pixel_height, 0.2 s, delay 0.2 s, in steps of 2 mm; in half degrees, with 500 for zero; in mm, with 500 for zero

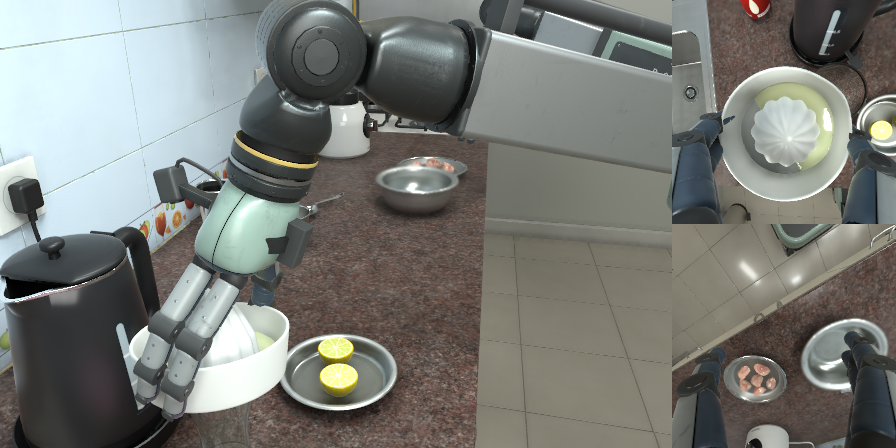R 321 307 1224, -3 100 3, -66 0 -75, 126, tips 0 -75 146, 12 74 147, -12 74 147. L -102 268 368, -34 94 -1, 37 15 92, 115, tips 0 72 145, 12 -61 148, -12 -60 147. Camera 1382, -1 40 92, 100 2 0

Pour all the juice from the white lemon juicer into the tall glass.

R483128538 L207328564474503494485t500480505i500521502m500522502
